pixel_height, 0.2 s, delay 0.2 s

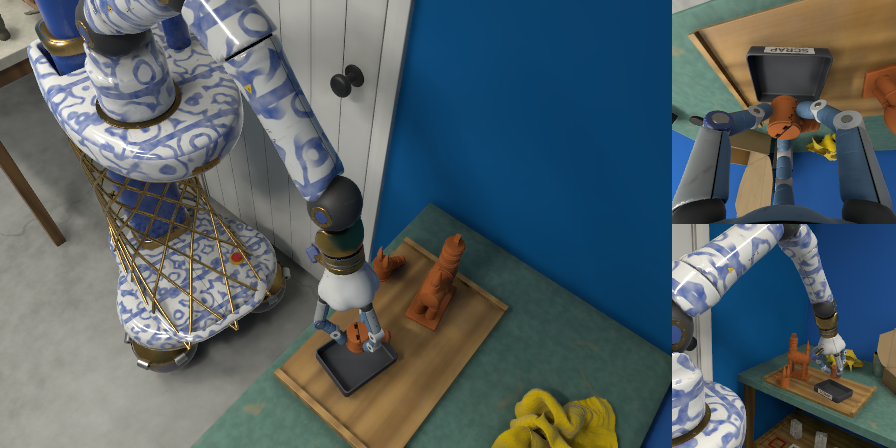R 63 775 354, 18 93 -31, 98 -14 15, 34, tips 0 -23 146, 22 12 146, -23 13 146. Camera 883, 3 80 59, 100 -4 0

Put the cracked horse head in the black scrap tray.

R354340084499508501485t500510496i486493494m514492494
